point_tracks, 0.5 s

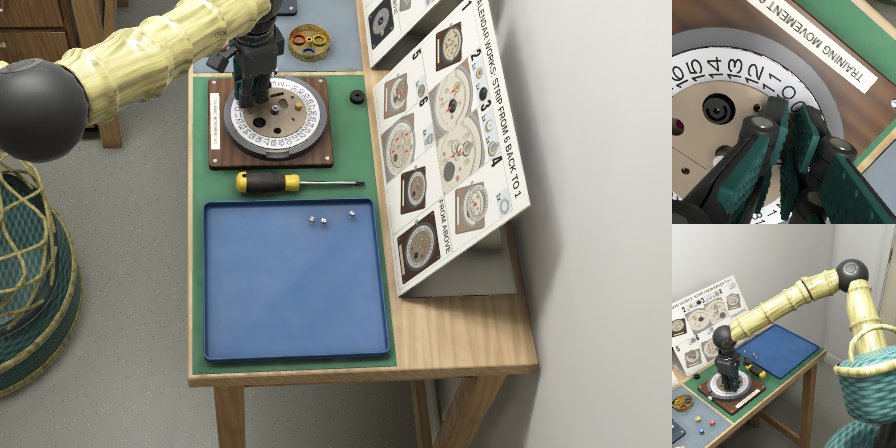R -143 -222 1701, -9 53 84, -41 -79 46, 8. Camera 1396, 7 -53 -85
0: (251.8, 43.4, 1.600)
1: (253.5, 97.7, 1.695)
2: (247.5, 85.7, 1.707)

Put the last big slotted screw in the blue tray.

0: (252.3, 38.0, 1.586)
1: (253.0, 91.4, 1.683)
2: (248.7, 82.7, 1.692)
